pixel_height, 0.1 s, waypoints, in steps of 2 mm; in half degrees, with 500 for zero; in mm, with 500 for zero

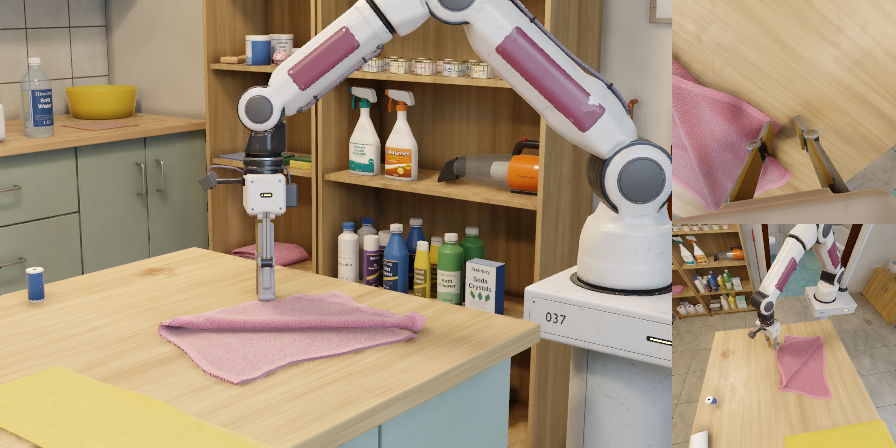R -112 450 1570, 0 100 -9, -14 9 99, 36. Camera 1331, 0 22 98, 100 0 0

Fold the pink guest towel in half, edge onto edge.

R264287439500500500464
